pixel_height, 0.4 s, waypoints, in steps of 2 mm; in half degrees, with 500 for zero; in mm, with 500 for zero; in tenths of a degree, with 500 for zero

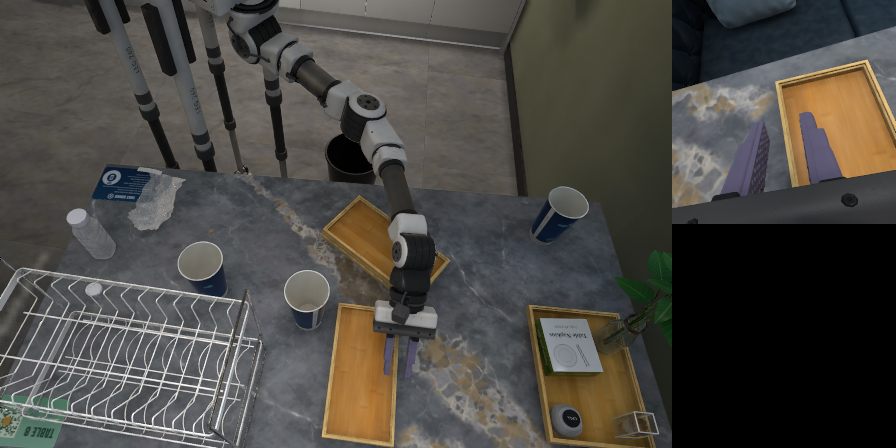R 145 837 220, -9 65 -76, -99 1 13, 27. Base. Camera 1704, 3 84 54, 100 -4 0

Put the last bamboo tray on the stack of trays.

R395368391500499500500 B500500500
